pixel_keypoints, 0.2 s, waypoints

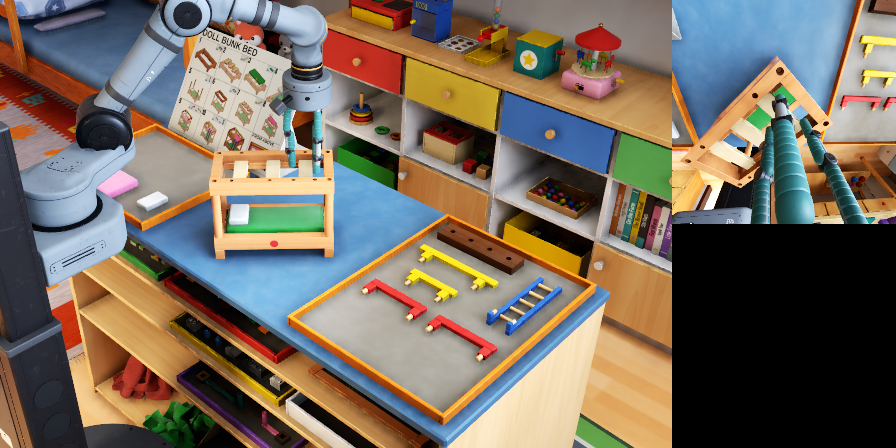R -60 -137 1830, -1 83 55, 100 -2 4, 52. Base. Camera 1106, 1 -83 -55

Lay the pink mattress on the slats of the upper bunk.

R454318505430398500480390510 B500500500
